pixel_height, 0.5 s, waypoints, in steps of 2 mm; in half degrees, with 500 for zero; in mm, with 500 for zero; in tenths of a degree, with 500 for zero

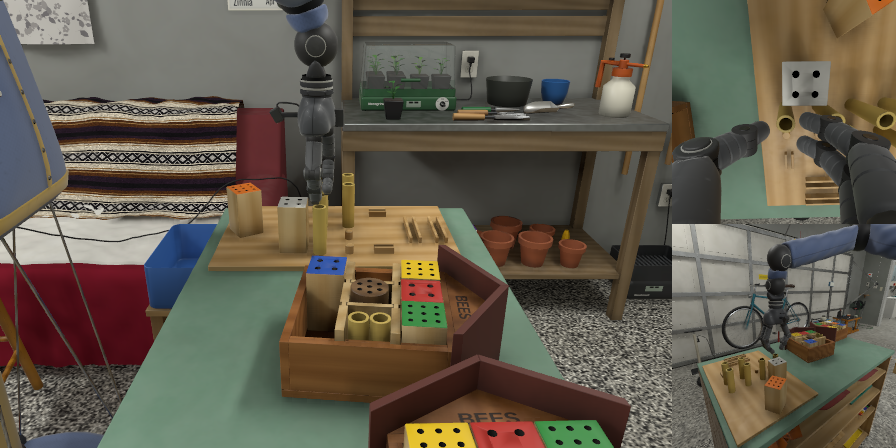R -36 338 996, -1 100 0, 10 0 99, 32, tips 0 -28 176, 15 27 178, -15 26 178. Base. Camera 1319, 0 38 92, 100 0 0

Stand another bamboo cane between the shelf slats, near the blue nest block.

R317202475500500500499t500500501i500500500m500501500 B500500500
